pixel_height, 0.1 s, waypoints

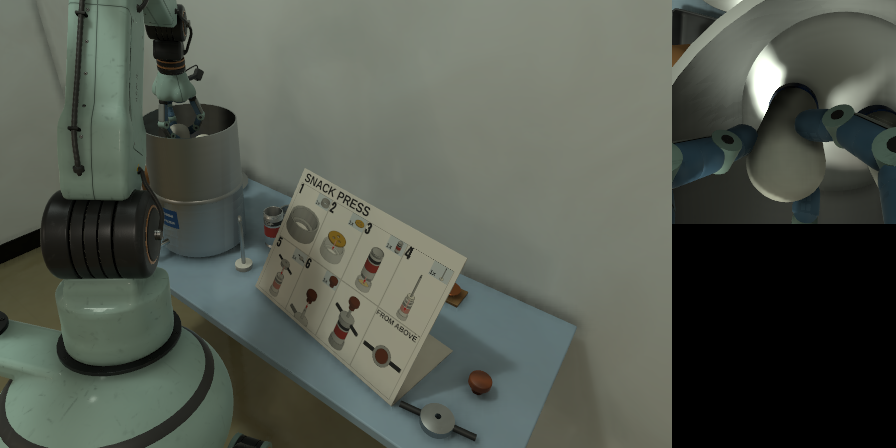R -363 445 1037, -7 100 7, 59 10 -80, 41, tips 0 -27 145, 28 0 143, -15 27 144. Base. Camera 727, 2 56 83, 100 -4 0

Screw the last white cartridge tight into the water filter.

R177130283496534501484t501526487i460516484m513453479 B500499500
